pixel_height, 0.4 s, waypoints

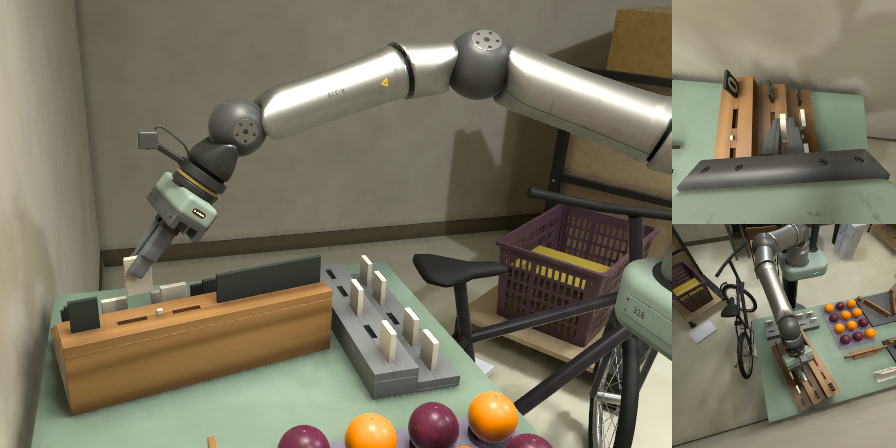R -244 376 769, -56 77 -31, -48 0 87, 7. Camera 501, 2 37 93, 100 -4 0

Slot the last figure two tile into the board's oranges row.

R127275119499501500493
